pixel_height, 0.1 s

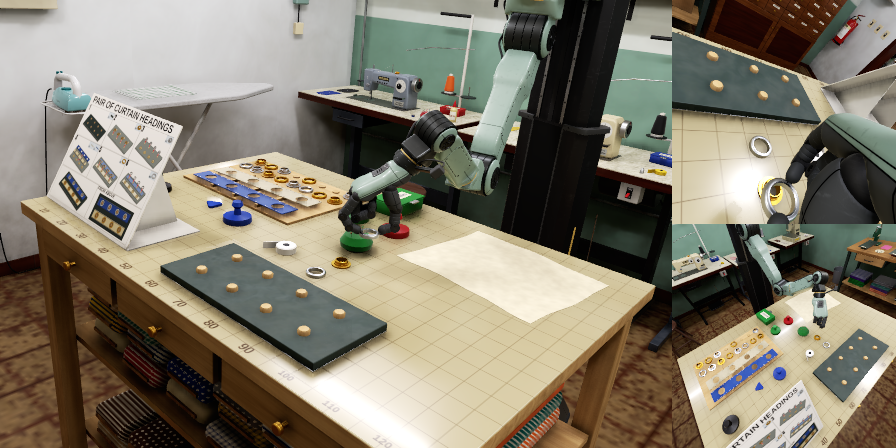R 109 513 1224, 0 100 1, -100 0 -7, 22, tips 23 28 129, 23 84 131, 8 53 78, -13 50 69. Base. Camera 595, 3 37 93, 100 -7 0

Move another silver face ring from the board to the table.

R377243083499499500485t500503499i501497498m500500500r500500500 B500500500
